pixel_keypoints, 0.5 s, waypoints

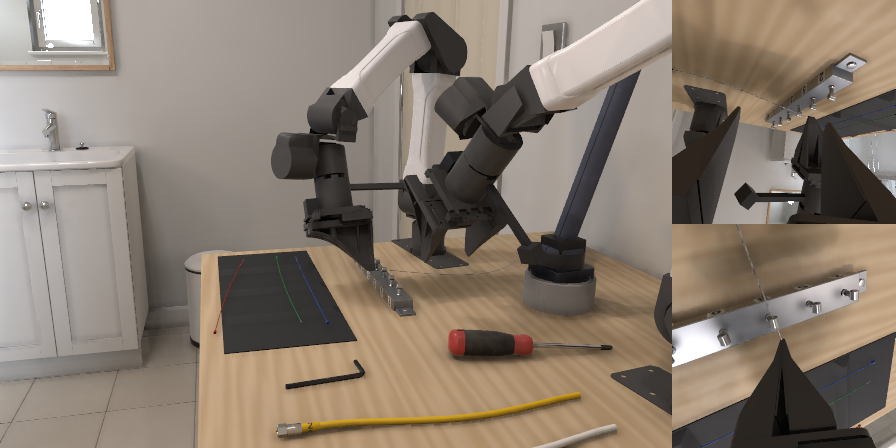R 55 63 950, 14 98 -13, 20 -15 -97, 0. L 163 40 859, -31 61 73, -89 9 -45, 75. Camera 337, -1 -97 -25

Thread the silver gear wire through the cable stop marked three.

R517450500525560500529560500
